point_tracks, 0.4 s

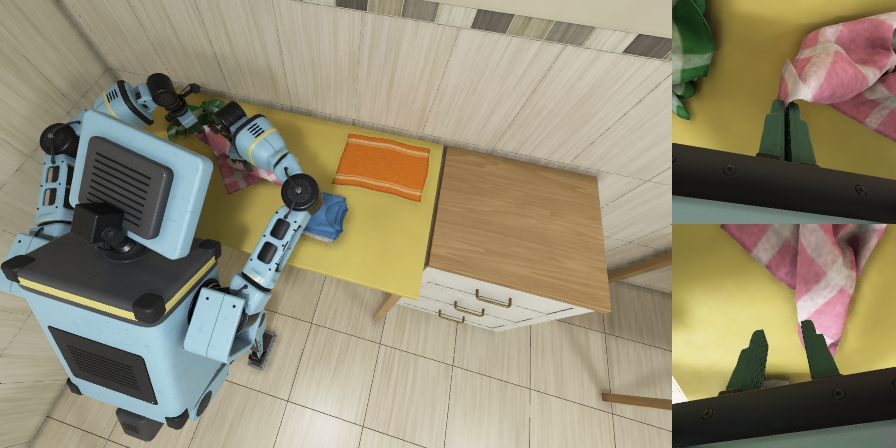R -289 -205 1019, 2 43 90, 17 -89 42, 34. L -500 -343 1085, 6 25 97, 63 74 -23, 2. Base. Camera 1787, -1 -43 -90
0: (239.4, 138.7, 0.910)
1: (248.0, 169.2, 1.007)
2: (252.5, 156.4, 1.030)
10: (178.5, 108.0, 0.969)
11: (198.8, 130.5, 1.082)
12: (195.5, 126.4, 1.087)
base: (0.000, 0.000, 0.000)

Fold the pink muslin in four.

0: (226.5, 143.2, 0.911)
1: (234.0, 172.6, 1.009)
2: (242.9, 160.8, 1.029)
10: (178.4, 108.0, 0.968)
11: (198.7, 130.5, 1.082)
12: (195.5, 126.4, 1.087)
